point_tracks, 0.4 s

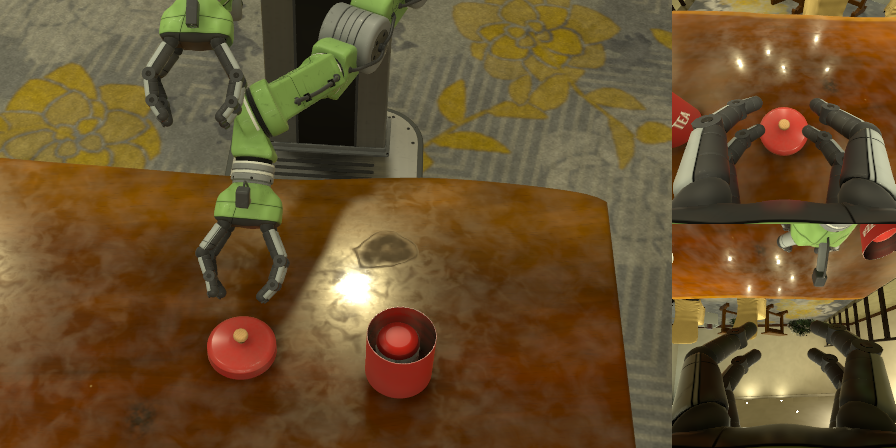R -181 -140 1378, -2 100 -9, 100 2 -2, 59, tips 18 -37 146, 18 37 146, -18 37 147, -18 -37 146. L -132 92 1502, -9 99 -8, -99 -9 7, 52, tips 18 36 147, 18 -32 147, -18 -31 147, -18 31 146. Camera 1317, 1 -65 -76
0: (196.5, 21.5, 1.389)
1: (162.3, 112.8, 1.379)
2: (223.8, 114.2, 1.378)
3: (0.018, -0.037, 0.146)
4: (0.018, 0.037, 0.146)
5: (-0.018, 0.037, 0.147)
6: (-0.018, -0.037, 0.146)
10: (248.7, 203.9, 1.512)
11: (214.6, 287.1, 1.505)
12: (265.8, 291.8, 1.499)
13: (0.018, 0.036, 0.147)
14: (0.018, -0.032, 0.147)
15: (-0.018, -0.031, 0.147)
16: (-0.018, 0.031, 0.146)

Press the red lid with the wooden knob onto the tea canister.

0: (196.7, 21.4, 1.389)
1: (162.3, 112.7, 1.379)
2: (224.3, 114.1, 1.378)
3: (0.018, -0.038, 0.146)
4: (0.018, 0.038, 0.146)
6: (-0.018, -0.037, 0.147)
10: (248.8, 209.3, 1.517)
11: (217.8, 292.3, 1.510)
12: (261.2, 296.7, 1.505)
13: (0.018, 0.031, 0.147)
14: (0.018, -0.024, 0.146)
15: (-0.018, -0.024, 0.146)
16: (-0.018, 0.024, 0.145)
